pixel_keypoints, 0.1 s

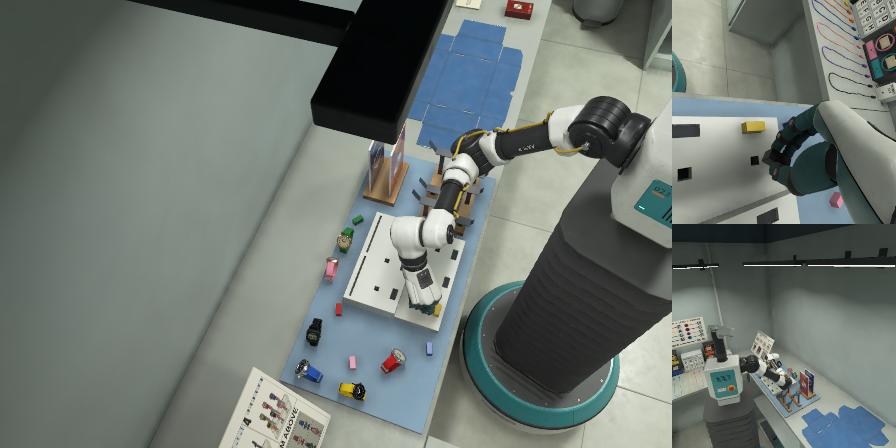R 209 188 1380, -10 48 87, 52 77 -36, 9, tips 15 35 124, 24 59 125, 6 59 125, -10 42 57, -22 41 52. Base. Camera 1397, -7 -49 -87

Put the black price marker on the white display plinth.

R610564514593590510599597514t501512497i499494498m500495498r500500500l500500499
